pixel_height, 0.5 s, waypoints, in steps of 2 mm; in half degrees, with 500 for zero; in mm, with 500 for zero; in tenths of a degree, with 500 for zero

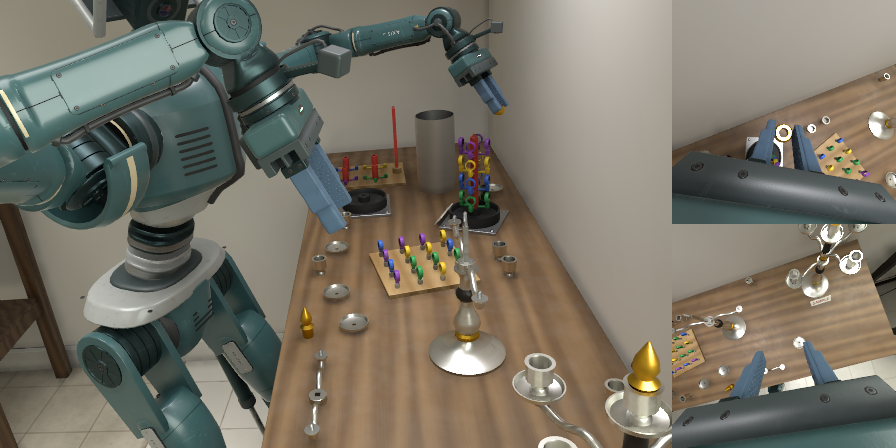R -25 256 606, 43 90 -4, -11 0 -99, 52. L 308 349 1298, 47 80 -36, -60 0 -80, 23. Base. Camera 1439, -4 41 91, 100 10 0

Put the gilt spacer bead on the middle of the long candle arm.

L478131545500522500477
